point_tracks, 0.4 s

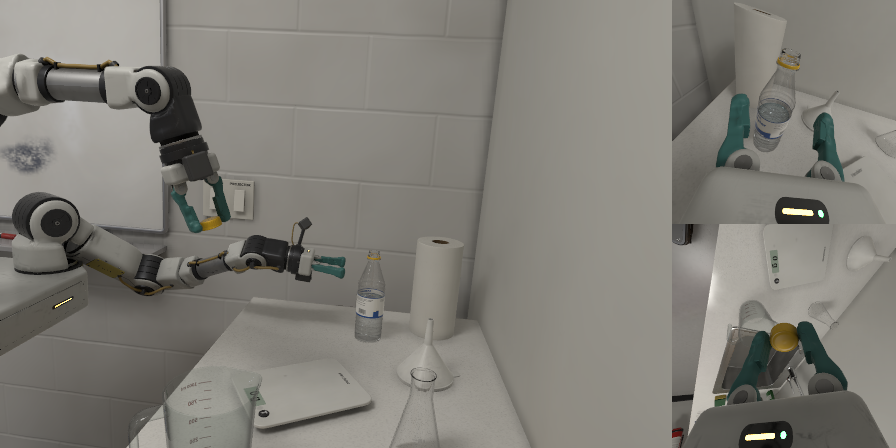R -192 -9 714, 28 93 24, 78 -36 52, 30. L 9 99 1091, 98 17 0, -3 20 -98, 72. Camera 1402, 6 -98 -21
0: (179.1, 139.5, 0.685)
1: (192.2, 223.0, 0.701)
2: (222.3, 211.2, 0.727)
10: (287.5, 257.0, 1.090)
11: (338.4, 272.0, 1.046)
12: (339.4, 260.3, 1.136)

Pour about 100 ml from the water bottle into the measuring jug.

0: (179.4, 139.6, 0.686)
1: (194.8, 222.1, 0.703)
2: (220.2, 212.1, 0.725)
10: (299.7, 277.4, 1.103)
11: (350.4, 293.2, 1.059)
12: (350.5, 280.0, 1.149)
